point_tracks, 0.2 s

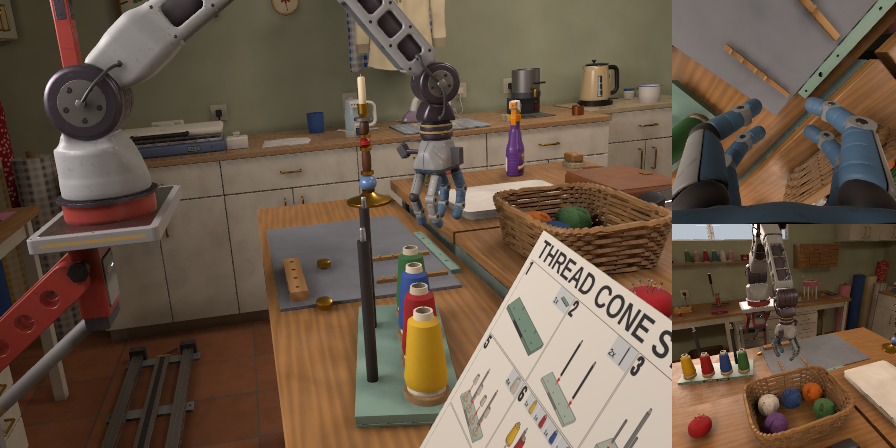R 200 -17 1209, 8 96 26, 66 -25 71, 47, tips 18 -32 146, 18 31 146, -18 32 146, -18 -31 146. Base. Camera 458, -8 -96 -27
0: (436.2, 152.9, 1.178)
1: (428.9, 218.4, 1.185)
2: (447.5, 210.2, 1.233)
3: (0.018, -0.032, 0.146)
4: (0.018, 0.031, 0.146)
5: (-0.018, 0.032, 0.146)
6: (-0.018, -0.031, 0.146)
base: (0.000, 0.000, 0.000)

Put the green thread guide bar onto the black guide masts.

0: (442.9, 158.6, 1.235)
1: (444.3, 221.6, 1.236)
2: (445.7, 212.4, 1.299)
4: (0.018, 0.032, 0.146)
